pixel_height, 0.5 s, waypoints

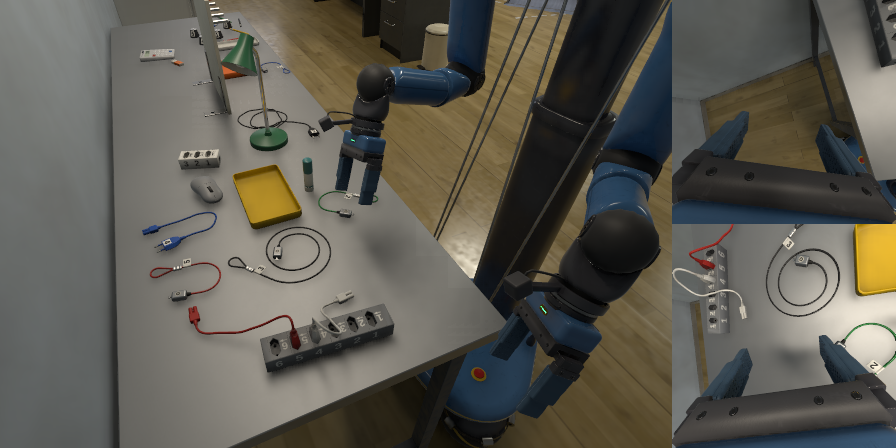R 32 531 673, -19 89 -41, -46 29 84, 94. L 242 530 258, -39 87 -31, 3 35 94, 94. Base. Camera 664, -1 68 73, 100 1 0

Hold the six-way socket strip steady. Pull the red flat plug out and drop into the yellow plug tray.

R354191133500500500500 L517376134500500500500 B525475541
